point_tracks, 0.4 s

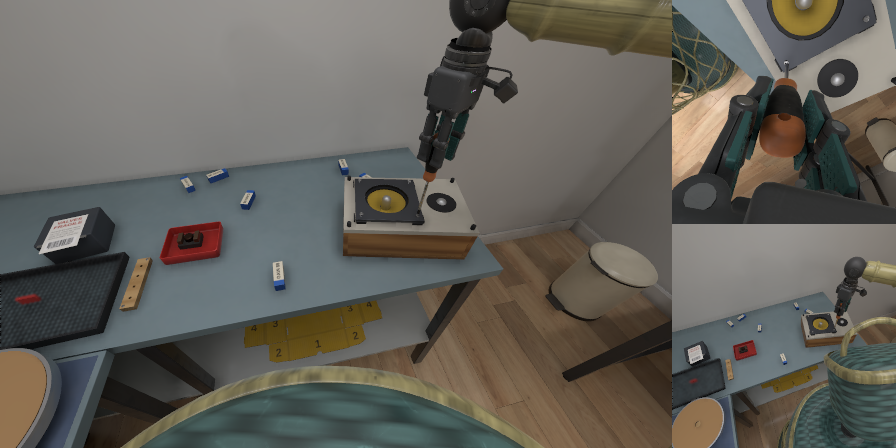R 198 -142 517, 0 70 71, 74 -48 47, 31. Base. Head 3 46. Camera 568, 0 -70 -72
0: (456.7, 83.8, 0.431)
1: (429.0, 154.7, 0.505)
2: (443.7, 145.6, 0.529)
base: (0.000, 0.000, 0.000)
head: (0.058, 0.802)

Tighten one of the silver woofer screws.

0: (456.7, 84.0, 0.431)
1: (438.4, 153.0, 0.510)
2: (435.4, 147.6, 0.524)
